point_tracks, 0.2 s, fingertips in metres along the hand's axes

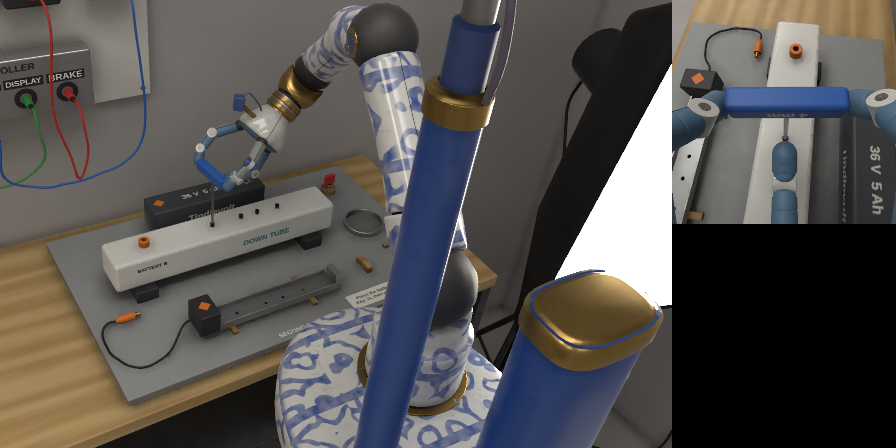R -197 -81 1337, -64 76 -1, -34 -27 90, 58, tips 0 -49 146, 45 28 146, -8 5 137. Base. Camera 1797, 11 -78 -61
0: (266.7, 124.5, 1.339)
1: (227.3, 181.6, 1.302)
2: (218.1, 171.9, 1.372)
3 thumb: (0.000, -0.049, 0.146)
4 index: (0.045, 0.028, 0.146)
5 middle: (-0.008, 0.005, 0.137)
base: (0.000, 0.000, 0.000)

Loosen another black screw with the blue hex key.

0: (267.3, 124.6, 1.334)
1: (225.1, 180.1, 1.307)
2: (219.3, 172.0, 1.364)
3 thumb: (-0.001, -0.016, 0.137)
4 index: (0.017, -0.010, 0.133)
